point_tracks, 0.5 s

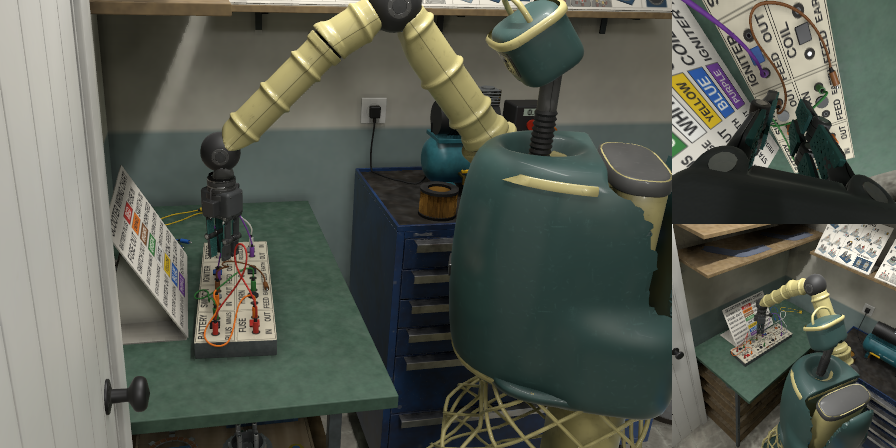R -259 56 1580, -4 92 38, 86 22 -46, 26. Base. Camera 813, 4 -92 -38
0: (221.0, 198.5, 1.534)
1: (214.7, 245.0, 1.590)
2: (230.3, 249.8, 1.569)
base: (0.000, 0.000, 0.000)

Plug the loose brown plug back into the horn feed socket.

0: (240.2, 191.6, 1.546)
1: (231.8, 239.3, 1.596)
2: (250.6, 241.6, 1.587)
